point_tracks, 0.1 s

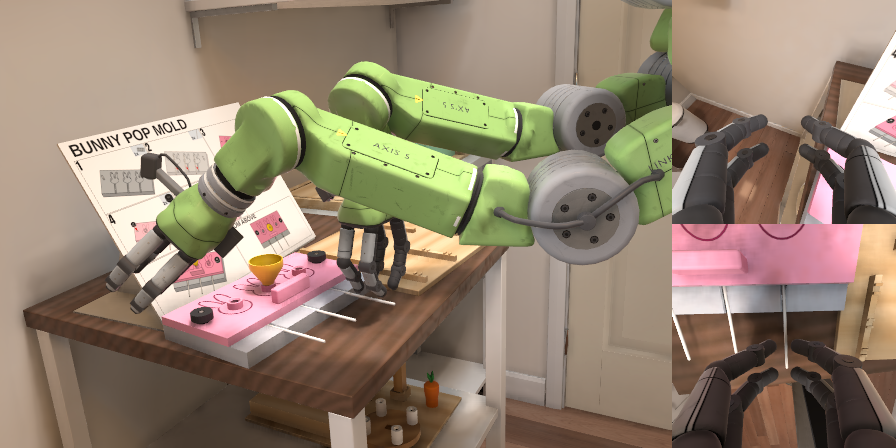R 55 80 899, 7 95 30, 60 -28 75, 15, tips 18 -15 146, 18 16 146, -18 15 147, -18 -15 146. L -229 69 752, -68 65 34, 19 -30 94, 37, tips 19 26 146, 18 -26 147, -18 -26 146, -18 26 146. Base. Camera 396, -7 -95 -30
0: (369.7, 197.3, 0.863)
1: (367.5, 284.4, 0.886)
2: (381.3, 275.6, 0.912)
3: (0.018, -0.015, 0.146)
4: (0.018, 0.016, 0.146)
5: (-0.018, 0.015, 0.147)
6: (-0.018, -0.015, 0.146)
10: (201.3, 215.3, 0.711)
11: (149.9, 273.2, 0.779)
12: (127.1, 291.9, 0.725)
13: (0.019, 0.026, 0.146)
14: (0.018, -0.026, 0.147)
15: (-0.018, -0.026, 0.146)
16: (-0.018, 0.026, 0.146)
base: (0.000, 0.000, 0.000)

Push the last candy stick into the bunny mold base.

0: (369.9, 200.8, 0.867)
1: (367.9, 287.7, 0.889)
2: (381.8, 278.9, 0.915)
3: (0.018, -0.016, 0.146)
6: (-0.018, -0.015, 0.147)
10: (201.4, 215.3, 0.711)
11: (150.0, 273.2, 0.779)
12: (127.0, 292.0, 0.725)
13: (0.019, 0.026, 0.147)
14: (0.018, -0.027, 0.147)
